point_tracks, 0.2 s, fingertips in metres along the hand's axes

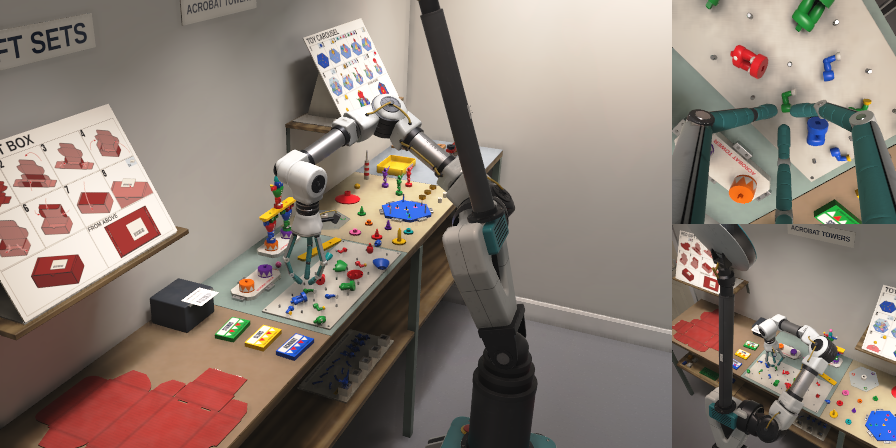R -81 147 2044, -4 89 46, -13 45 -88, 18, tips 0 -15 200, 13 7 199, -13 8 200. Camera 1002, 0 -91 -40
0: (305.8, 238.5, 1.989)
1: (306.1, 274.3, 2.060)
2: (303.7, 281.6, 2.027)
3 thumb: (0.000, -0.015, 0.200)
4 index: (0.013, 0.007, 0.199)
5 middle: (-0.013, 0.008, 0.200)

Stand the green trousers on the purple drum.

0: (305.7, 238.4, 1.988)
1: (306.2, 274.0, 2.061)
2: (303.6, 281.7, 2.026)
3 thumb: (0.000, -0.017, 0.200)
4 index: (0.015, 0.009, 0.200)
5 middle: (-0.015, 0.009, 0.200)
